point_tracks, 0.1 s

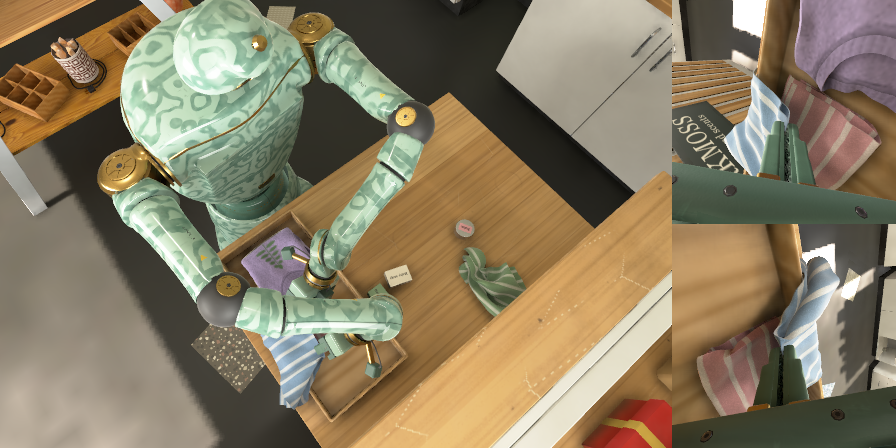R -32 277 886, -57 49 66, -64 24 -73, 2. L -84 206 912, -36 75 56, 63 -25 73, 2. Base. Camera 1011, -1 -34 -94
0: (353.1, 329.9, 0.807)
1: (324.1, 344.3, 0.894)
2: (317.6, 348.9, 0.877)
10: (316.1, 277.6, 0.845)
11: (302.2, 310.3, 0.920)
12: (295.4, 314.3, 0.904)
base: (0.000, 0.000, 0.000)

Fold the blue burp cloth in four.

0: (353.2, 330.1, 0.806)
1: (323.9, 344.6, 0.893)
2: (317.8, 349.0, 0.878)
10: (316.0, 277.6, 0.845)
11: (301.8, 310.4, 0.920)
12: (295.5, 314.1, 0.904)
